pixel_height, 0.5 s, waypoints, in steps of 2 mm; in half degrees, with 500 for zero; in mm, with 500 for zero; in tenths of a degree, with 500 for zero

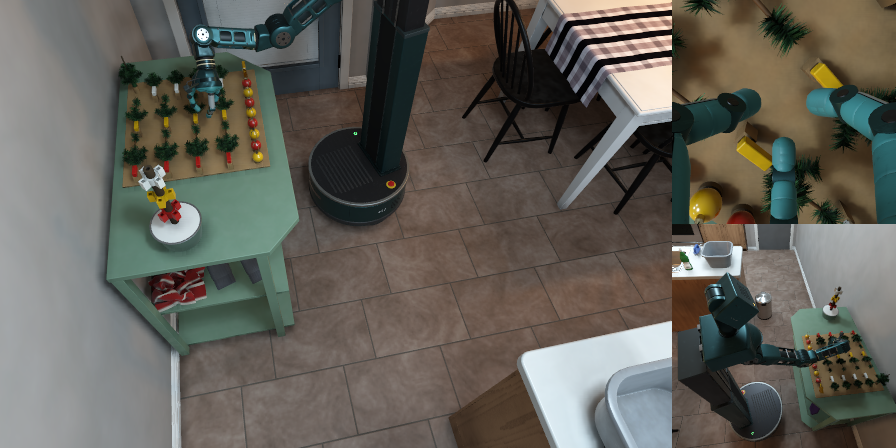R -435 1129 1182, -22 96 -17, -47 5 88, 38, tips 0 -27 152, 24 14 152, -24 14 152. Base. Camera 2048, 2 85 53, 100 -2 0

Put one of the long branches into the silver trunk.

R223129465472526457500t500500500i500500500m500500500
